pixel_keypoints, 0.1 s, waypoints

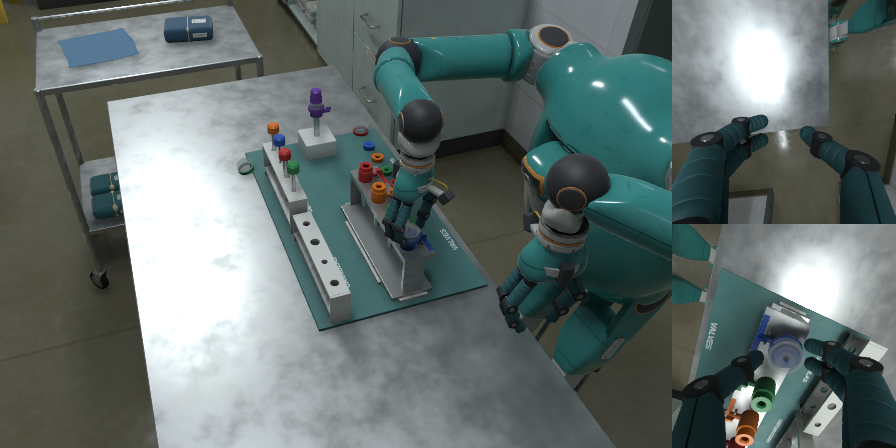R 139 10 1199, 0 76 65, -69 47 -55, 44, tips 0 -31 145, 12 30 147, -12 30 147. L 284 130 910, -1 76 65, 99 -9 11, 34, tips 0 26 145, 12 -25 147, -12 -25 146. Base. Camera 945, 0 -76 -65

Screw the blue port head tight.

R577429499573492503570521496t500504500i500495500m500495500 L715542499713632498680636499t500499500i500500500m500500500 B500500500
